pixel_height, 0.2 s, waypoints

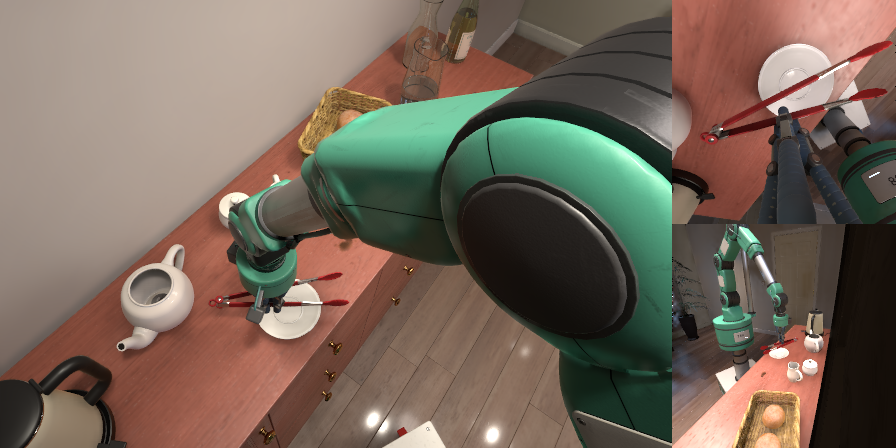R -80 840 361, -2 100 -1, 82 2 57, 9. Camera 930, 5 83 56, 100 -6 0

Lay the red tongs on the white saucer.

R276307072501501494497
